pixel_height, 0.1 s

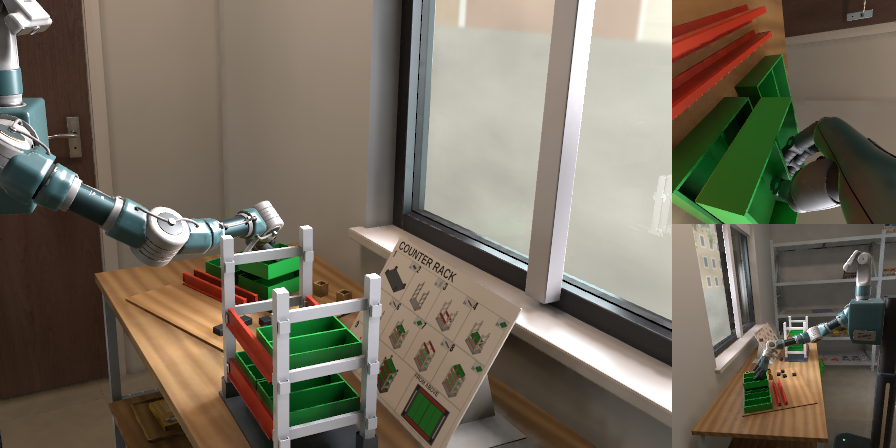R -155 680 1856, 46 74 49, -72 -1 69, 0, tips 15 40 124, 24 54 125, 6 55 125, -10 40 65, -21 39 59. Base. Camera 776, 1 30 95, 100 -2 0

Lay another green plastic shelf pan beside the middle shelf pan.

R272251113500500500500t501516494i498493498m499493497r500500497l501500498
